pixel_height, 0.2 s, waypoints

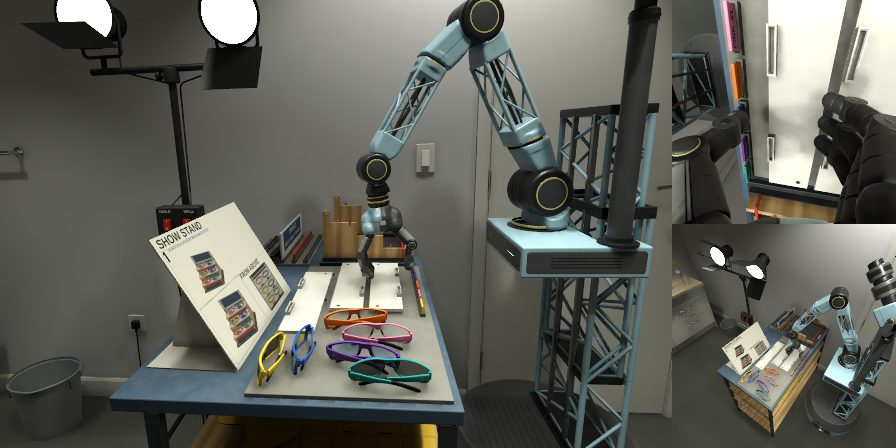R 136 378 1131, 14 99 -2, -98 14 11, 85, tips 0 -55 176, 30 53 178, 0 53 178, -30 53 178. Base. Camera 452, -1 22 98, 100 3 0

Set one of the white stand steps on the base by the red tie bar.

R388268064500500500501t500500500i500501500m500500500r500500500 B500500500
